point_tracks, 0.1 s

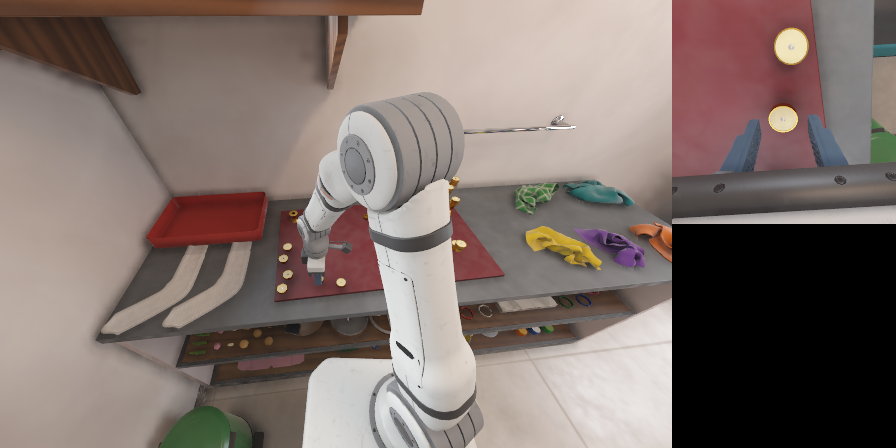R -55 162 727, 0 71 70, 1 70 -71, 46. Base. Camera 691, 0 -71 -70
0: (315.6, 250.0, 0.643)
1: (318.5, 264.5, 0.751)
2: (317.5, 282.2, 0.704)
base: (0.000, 0.000, 0.000)

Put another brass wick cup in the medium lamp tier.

0: (315.7, 252.8, 0.654)
1: (318.4, 266.7, 0.762)
2: (317.5, 284.3, 0.715)
